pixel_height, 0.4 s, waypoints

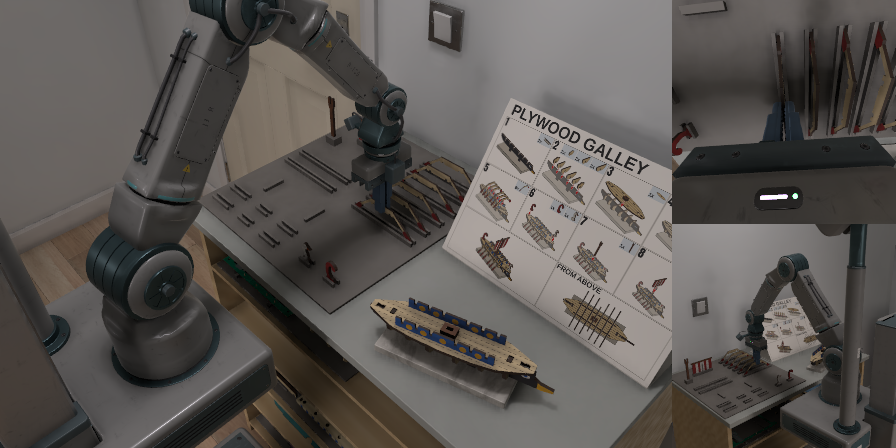R 50 780 972, 1 100 0, 76 -1 65, 3. Base. Camera 840, -3 65 76, 100 5 0

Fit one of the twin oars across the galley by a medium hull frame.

R381196076500500500497 B500500500
